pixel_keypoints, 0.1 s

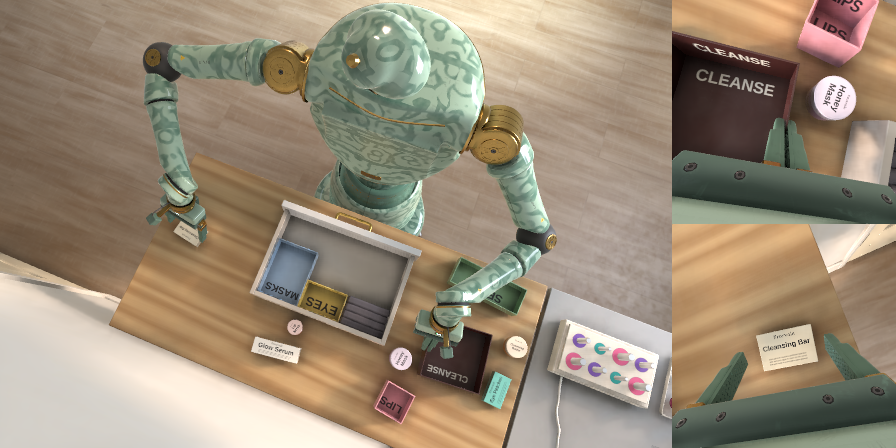R -416 10 1300, -17 52 84, -85 -50 14, 98. L 241 321 1229, -14 65 74, -95 -30 8, 2. Base. Camera 2094, -1 -25 -97

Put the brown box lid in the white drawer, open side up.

L605645490588677491593680491 B500500500
